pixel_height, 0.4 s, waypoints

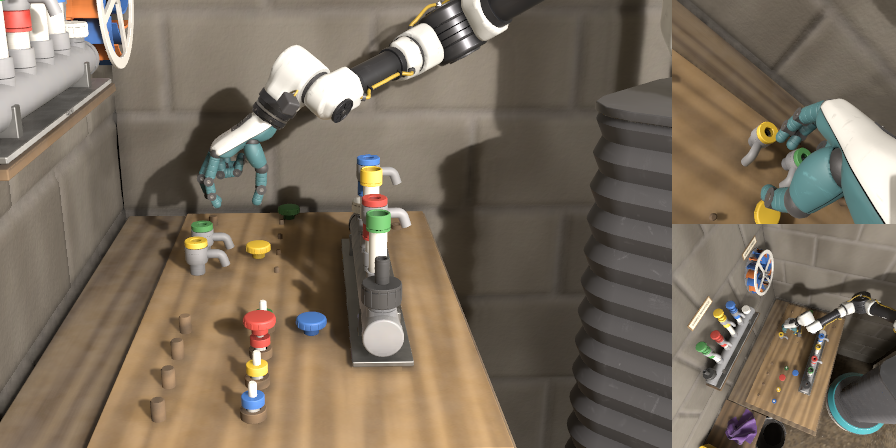R -161 413 1307, 0 100 0, -100 0 -7, 48, tips 15 15 124, 23 79 125, 6 79 125, -10 40 66, -21 39 60. Base. Camera 552, 0 33 94, 100 0 0

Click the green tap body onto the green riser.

R199212089499486500501t500500500i500500500m500500500r500500499l500500500 B500500500
